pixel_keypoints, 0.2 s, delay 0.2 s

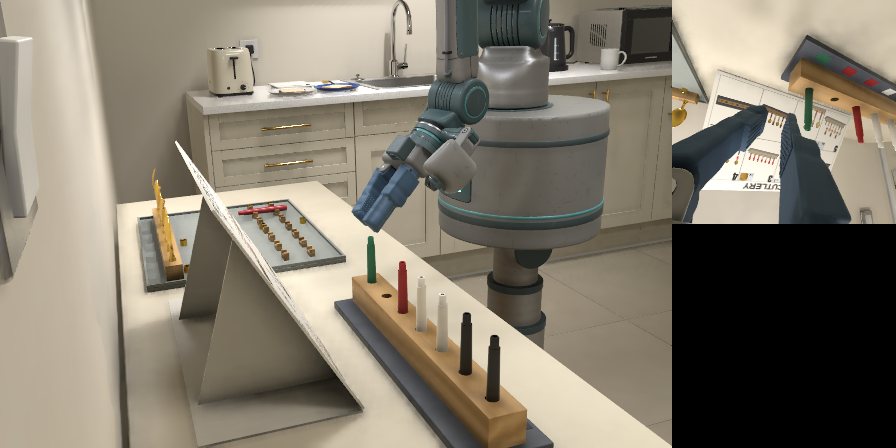R 56 -6 1042, -58 79 -20, 49 15 -86, 22. Base. Camera 444, -4 -95 -30

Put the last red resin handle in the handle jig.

R538385546502478569512485570 B500500500
